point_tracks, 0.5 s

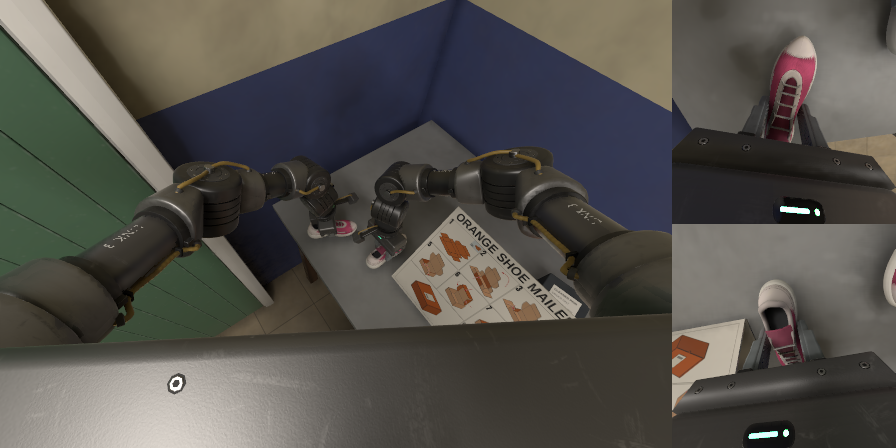R 144 83 867, 7 57 82, -56 -66 50, 37. L -17 8 897, 12 36 93, 13 92 -37, 40. Base. Camera 843, 0 -48 -87
0: (385.9, 228.6, 0.768)
1: (388.8, 257.2, 0.852)
2: (376.8, 243.9, 0.881)
10: (323.6, 210.4, 0.786)
11: (330.8, 234.7, 0.886)
12: (328.4, 216.9, 0.908)
base: (0.000, 0.000, 0.000)

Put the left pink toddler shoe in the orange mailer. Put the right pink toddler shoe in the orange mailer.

0: (388.2, 221.1, 0.720)
1: (392.2, 248.5, 0.811)
2: (378.1, 239.6, 0.830)
10: (308.6, 206.4, 0.721)
11: (319.7, 229.0, 0.826)
12: (312.4, 215.5, 0.842)
